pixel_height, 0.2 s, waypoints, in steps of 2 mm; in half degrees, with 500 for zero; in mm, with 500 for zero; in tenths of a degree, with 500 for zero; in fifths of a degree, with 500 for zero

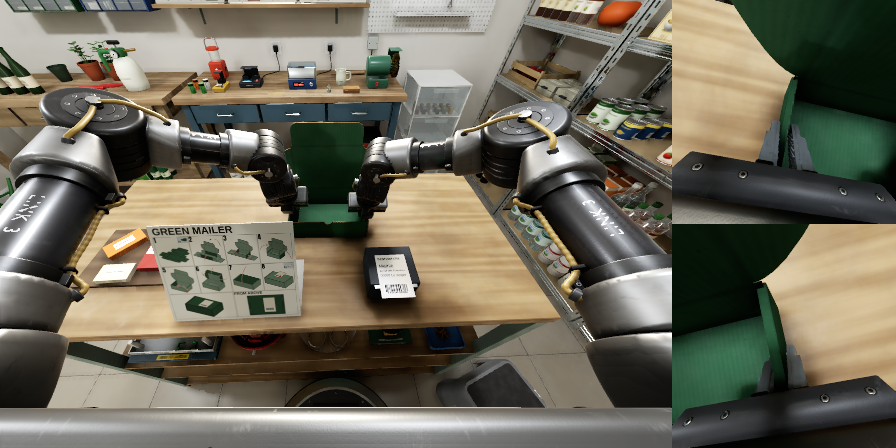R 91 536 528, 0 90 44, 100 0 0, 10. L -137 504 528, -1 86 52, 100 0 2, 13. Base. Head 0 49. Camera 1420, 0 75 67, 100 0 0

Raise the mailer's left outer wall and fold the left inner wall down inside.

R361215433507500500498 L293209448498500500496 B500500500 E500500
